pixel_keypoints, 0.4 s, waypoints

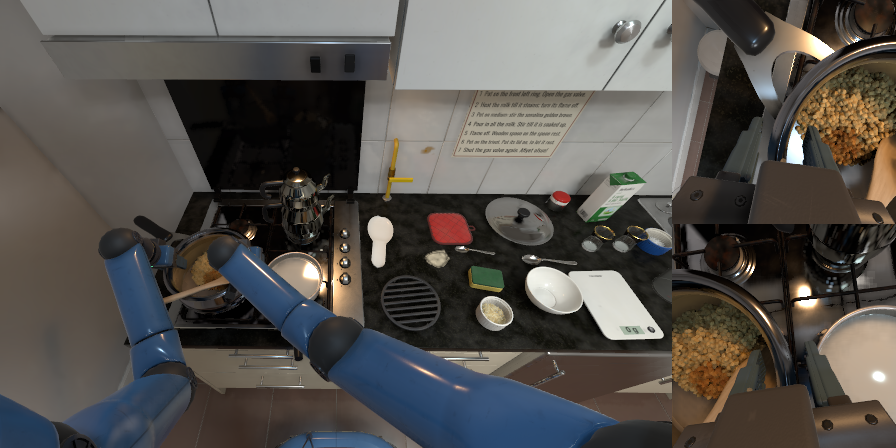R -243 103 858, -3 18 98, 100 -4 4, 46. L -465 115 849, -2 31 95, 100 -4 4, 46. Base. Head 0 50. Camera 911, 0 -64 -77

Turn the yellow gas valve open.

R409527447408533455432533455 L306533464 B500500500 E501500
